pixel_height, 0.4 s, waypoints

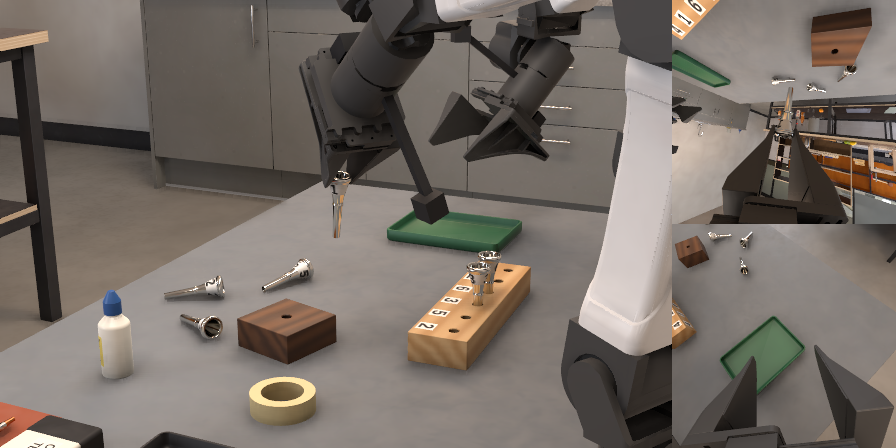R 146 336 1383, -62 73 -29, -50 -7 86, 75. L -2 276 1020, -34 62 70, -90 -1 -43, 24. Camera 444, -1 30 95, 100 2 0

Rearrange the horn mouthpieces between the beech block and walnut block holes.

R452144108 L478162164502530497490
